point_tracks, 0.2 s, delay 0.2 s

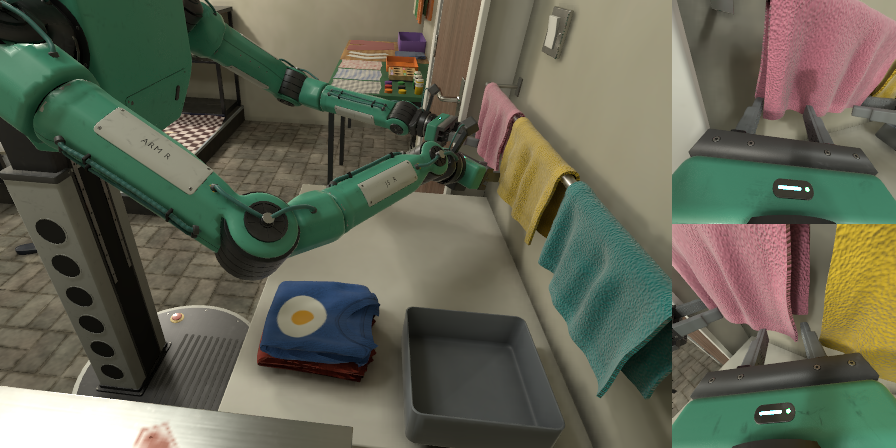R 339 -115 872, 84 -1 54, 48 49 -73, 48. L 360 -218 1017, 85 35 -40, -53 45 -72, 60. Base. Camera 571, 3 -83 -55
0: (453.1, 166.4, 0.807)
1: (478.8, 164.1, 0.897)
2: (502.5, 176.5, 0.848)
10: (432.0, 125.3, 1.065)
11: (472.1, 142.0, 0.988)
12: (480.7, 132.6, 1.046)
base: (0.000, 0.000, 0.000)

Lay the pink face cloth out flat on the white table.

0: (452.2, 165.7, 0.809)
1: (479.8, 164.6, 0.895)
2: (498.9, 174.5, 0.855)
10: (432.0, 125.3, 1.065)
11: (473.3, 140.9, 0.995)
12: (479.8, 133.6, 1.039)
